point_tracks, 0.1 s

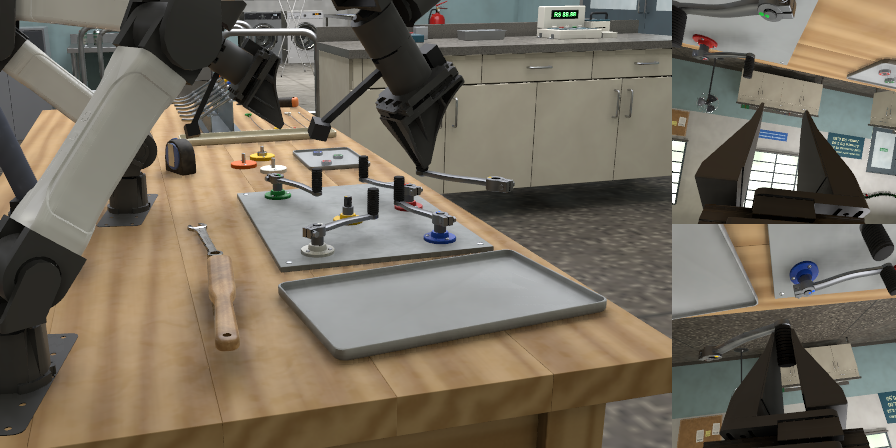R 109 -86 1018, 52 72 46, -42 -25 87, 16. L -106 -177 1341, 80 47 38, -28 -27 92, 40. Camera 349, -1 -96 -29
0: (372.9, 83.0, 0.963)
1: (425.9, 159.4, 1.003)
2: (411.8, 154.4, 1.034)
10: (213.4, 82.3, 1.295)
11: (269.8, 117.5, 1.368)
12: (276.9, 122.8, 1.313)

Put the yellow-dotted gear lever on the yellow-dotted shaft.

0: (352.2, 80.4, 0.973)
1: (400.6, 154.3, 1.025)
2: (388.9, 151.1, 1.046)
10: (213.4, 82.3, 1.295)
11: (269.9, 117.3, 1.368)
12: (276.9, 122.6, 1.313)
